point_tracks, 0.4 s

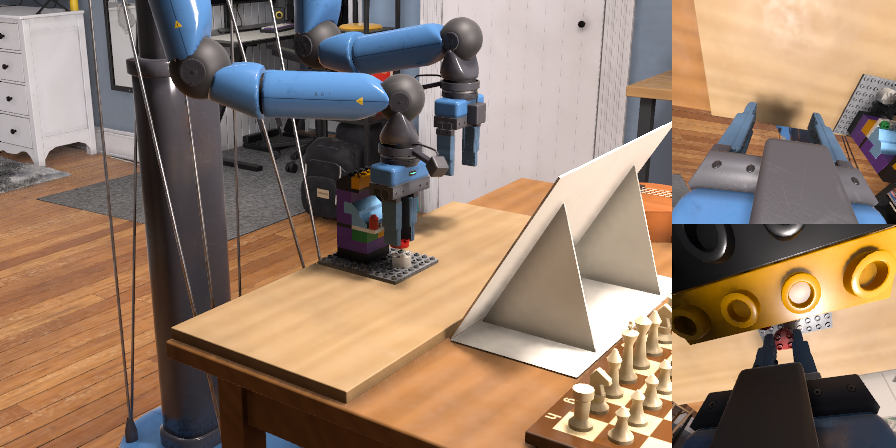R 103 18 1480, 1 95 30, 68 -23 70, 25. L 222 -110 1655, 2 95 31, -62 25 -74, 73. Base. Camera 561, -1 -95 -31
0: (399.1, 162.1, 1.444)
1: (389.6, 237.2, 1.465)
2: (406.9, 230.8, 1.496)
10: (458.6, 97.0, 1.618)
11: (443.6, 167.9, 1.621)
12: (469.9, 157.5, 1.690)
base: (0.000, 0.000, 0.000)

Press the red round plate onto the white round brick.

0: (401.1, 167.3, 1.462)
1: (397.0, 239.6, 1.492)
2: (404.0, 236.4, 1.507)
10: (458.6, 97.0, 1.618)
11: (443.5, 167.9, 1.621)
12: (469.9, 157.5, 1.689)
